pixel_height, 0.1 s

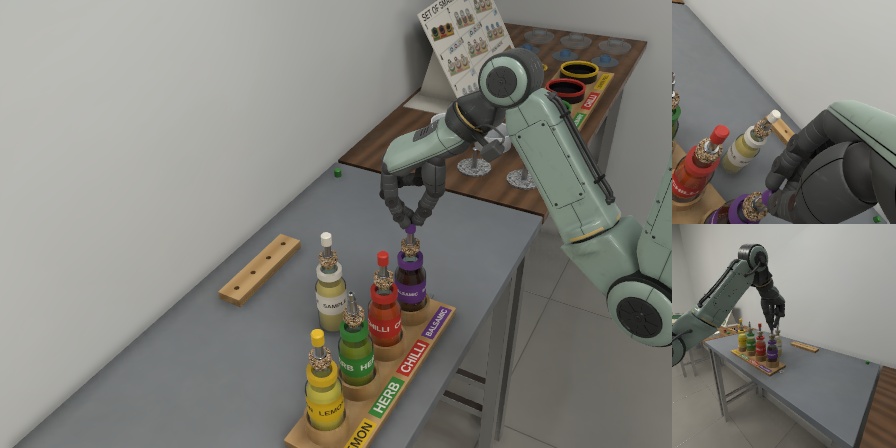R 81 587 813, -2 100 1, -96 -2 26, 0, tips 19 47 148, 31 65 149, 7 63 150, -13 49 75. Base. Camera 810, -4 59 81, 100 6 0

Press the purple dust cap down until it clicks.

R411224204498500498500t501508498i500498500m500496499r500500500 B500500500
